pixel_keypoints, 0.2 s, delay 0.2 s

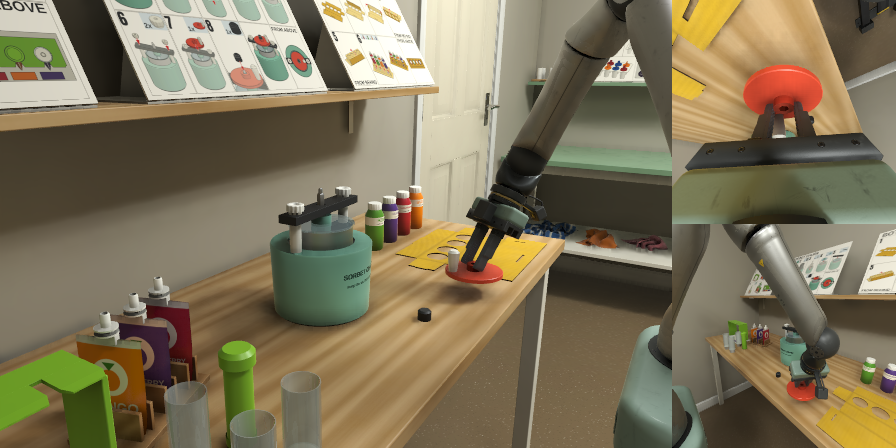R 268 73 1066, -45 89 4, 41 25 -88, 28. Camera 424, 0 -96 -27

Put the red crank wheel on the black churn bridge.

R649418448612497463615501483
